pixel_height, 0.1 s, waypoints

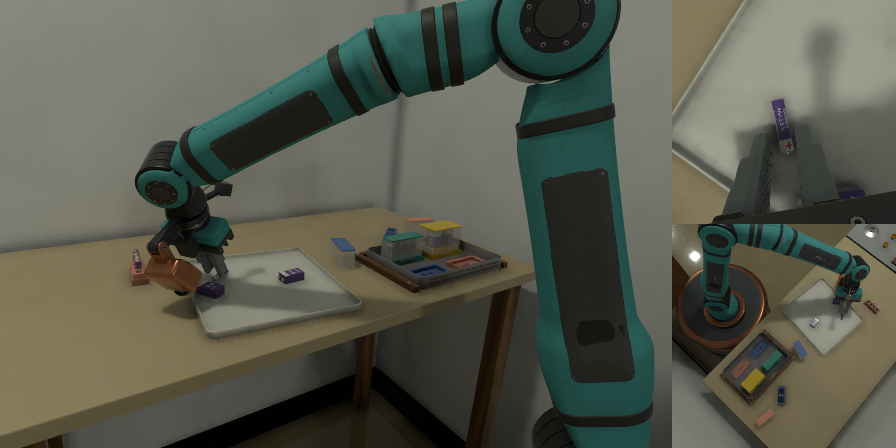R -214 334 770, 17 87 46, 94 0 -34, 19. Camera 367, 2 29 96, 100 -6 0

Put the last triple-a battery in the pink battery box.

R213270025500499500500
